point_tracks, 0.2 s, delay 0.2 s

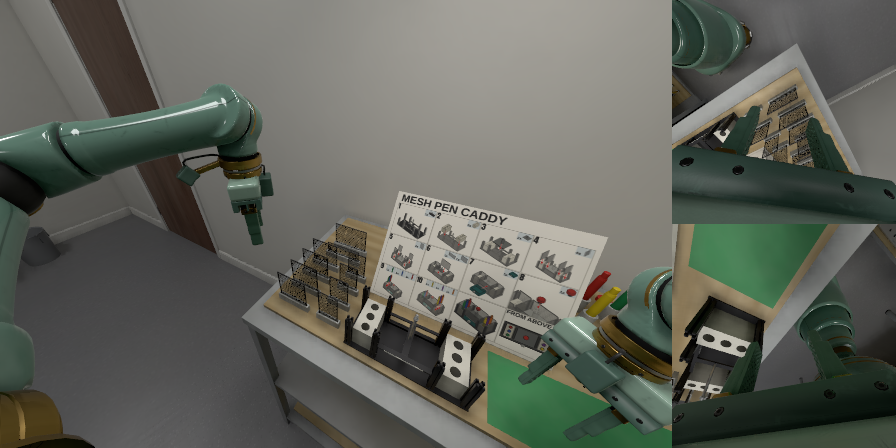R 312 259 325, -29 84 47, 27 54 -80, 56. L -162 11 461, 0 84 55, -28 -53 80, 56. Base. Camera 547, 0 -83 -56
0: (623.3, 354.9, 0.269)
1: (525.0, 373.0, 0.356)
2: (579.7, 435.0, 0.295)
10: (242.9, 172.4, 0.395)
11: (256.3, 218.8, 0.491)
12: (256.0, 239.2, 0.430)
base: (0.000, 0.000, 0.000)

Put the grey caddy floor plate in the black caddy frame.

0: (623.7, 355.1, 0.269)
1: (525.2, 373.2, 0.355)
2: (580.0, 435.3, 0.295)
10: (243.0, 172.4, 0.395)
11: (256.4, 218.8, 0.491)
12: (256.1, 239.2, 0.430)
base: (0.023, 0.053, -0.191)
